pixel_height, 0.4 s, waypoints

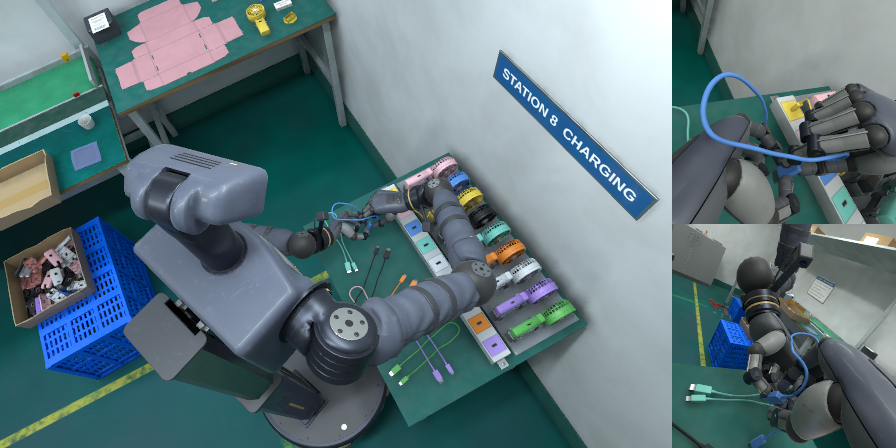R -50 1105 559, -47 88 -9, -88 -46 13, 8, tips 15 30 124, 15 64 125, 6 43 74, -10 40 66, -21 39 59. L -54 1126 554, 90 42 -8, 6 -32 -95, 4, tips 18 -33 106, 19 -59 108, 7 -45 63, -10 -43 56, -22 -42 51. Base. Camera 1224, -12 88 45, 99 14 0

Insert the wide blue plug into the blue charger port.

R370223119500500500494t500505500i500495500m500500500r500500500l500500500 L369228098500500500496t501493497i501509495m500500500r500500500l501501500 B500500500
